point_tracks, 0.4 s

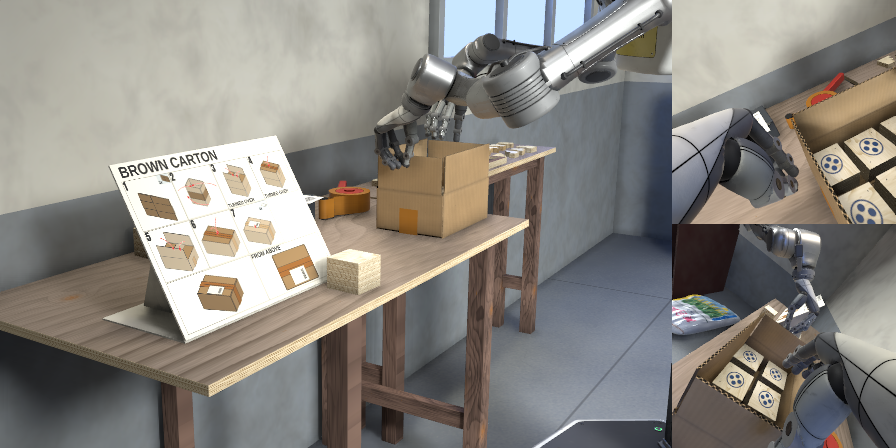R 284 -221 2110, -11 99 6, -54 0 -84, 104, tips 9 -10 133, 25 112 135, 6 112 135, -11 113 131. L 147 -142 1887, 15 89 43, 84 12 -54, 0, tips 17 -41 134, 25 -55 136, 6 -55 135, -11 -59 131. Base. Camera 485, 0 -97 -24
0: (453.6, 87.1, 2.102)
1: (458.4, 137.2, 2.162)
2: (437.4, 132.7, 2.058)
3: (0.009, -0.010, 0.133)
4: (0.025, 0.112, 0.135)
5: (0.006, 0.112, 0.135)
6: (-0.011, 0.113, 0.131)
10: (394.0, 109.1, 1.836)
11: (404.4, 160.2, 1.882)
12: (396.5, 159.5, 1.892)
13: (0.017, -0.041, 0.134)
14: (0.025, -0.055, 0.136)
15: (0.006, -0.055, 0.135)
16: (-0.011, -0.059, 0.131)
base: (0.000, 0.000, 0.000)

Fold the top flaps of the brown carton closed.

0: (447.6, 96.2, 2.078)
1: (452.0, 146.7, 2.138)
2: (431.0, 142.4, 2.033)
4: (0.025, 0.111, 0.135)
5: (0.006, 0.113, 0.135)
6: (-0.011, 0.114, 0.131)
10: (402.9, 112.2, 1.859)
11: (412.2, 162.8, 1.905)
12: (404.4, 162.0, 1.916)
13: (0.018, -0.054, 0.131)
14: (0.023, -0.048, 0.133)
15: (0.006, -0.051, 0.134)
16: (-0.011, -0.056, 0.131)
